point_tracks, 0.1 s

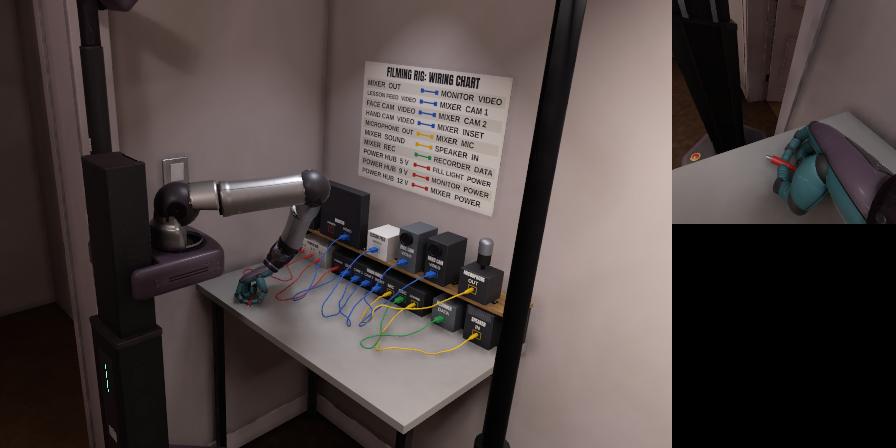R -275 260 1772, -7 100 -7, -100 -7 4, 0, tips 18 36 105, 19 55 107, 6 45 63, -10 41 57, -20 38 54. Base. Camera 858, 5 -94 -34
0: (251.2, 267.1, 1.780)
1: (251.4, 305.2, 1.772)
2: (245.1, 304.8, 1.773)
3: (0.018, 0.036, 0.105)
4: (0.019, 0.055, 0.107)
5: (0.006, 0.045, 0.063)
6: (-0.010, 0.041, 0.057)
7: (-0.020, 0.038, 0.054)
base: (0.000, 0.000, 0.000)

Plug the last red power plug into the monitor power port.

0: (251.4, 266.3, 1.780)
1: (251.6, 304.4, 1.771)
2: (245.3, 304.0, 1.772)
3: (0.022, 0.060, 0.087)
4: (0.025, 0.032, 0.087)
